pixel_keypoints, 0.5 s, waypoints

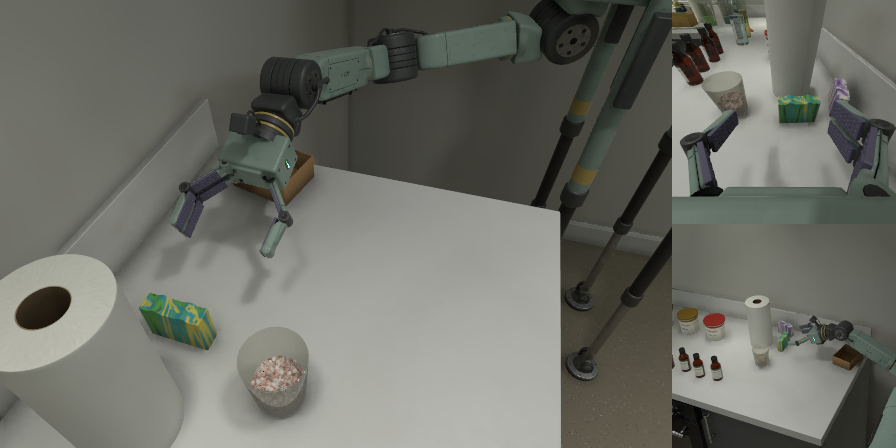R -141 20 598, -32 89 -33, -94 -24 26, 110. Camera 548, -2 -69 -72

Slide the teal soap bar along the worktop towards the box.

R390440498393579476303536477
